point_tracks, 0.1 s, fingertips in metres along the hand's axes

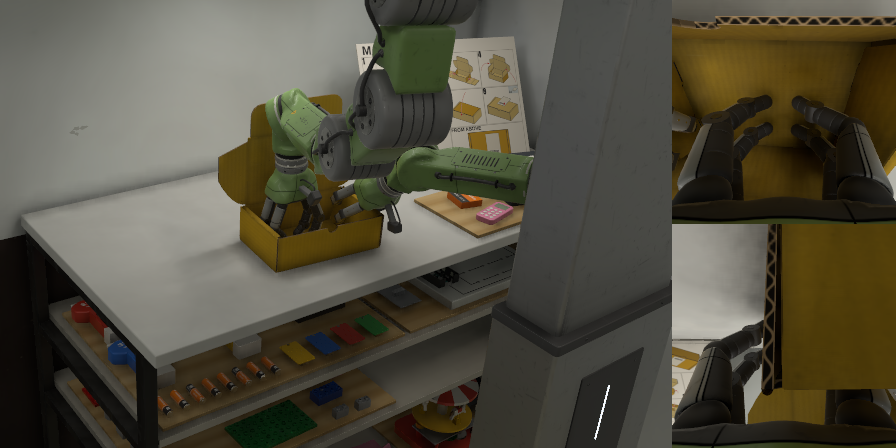R 31 -34 1802, -45 28 85, -84 19 -51, 34, tips 18 -21 147, 18 30 150, -18 22 147, -18 -22 147. L -83 26 1723, -2 86 50, -85 26 -47, 20, tips 19 15 143, 18 -21 146, -18 -21 147, -18 17 144. Base. Camera 826, 8 -89 -45
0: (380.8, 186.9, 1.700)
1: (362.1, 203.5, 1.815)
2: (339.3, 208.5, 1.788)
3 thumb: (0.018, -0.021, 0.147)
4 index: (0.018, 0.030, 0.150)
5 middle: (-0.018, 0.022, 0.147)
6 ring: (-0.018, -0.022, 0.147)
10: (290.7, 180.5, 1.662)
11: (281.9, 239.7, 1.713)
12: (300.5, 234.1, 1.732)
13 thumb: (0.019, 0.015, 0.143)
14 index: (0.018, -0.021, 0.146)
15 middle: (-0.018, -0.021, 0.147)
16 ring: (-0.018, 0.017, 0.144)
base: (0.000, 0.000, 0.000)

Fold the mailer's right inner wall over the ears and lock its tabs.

0: (380.2, 187.3, 1.701)
1: (357.4, 204.9, 1.812)
2: (343.3, 208.0, 1.795)
3 thumb: (0.018, -0.015, 0.147)
4 index: (0.018, 0.019, 0.147)
5 middle: (-0.018, 0.017, 0.147)
6 ring: (-0.018, -0.016, 0.147)
10: (290.5, 187.1, 1.666)
11: (281.2, 246.3, 1.716)
12: (302.1, 239.7, 1.737)
13 thumb: (0.019, 0.021, 0.146)
14 index: (0.018, -0.020, 0.146)
16 ring: (-0.018, 0.021, 0.146)
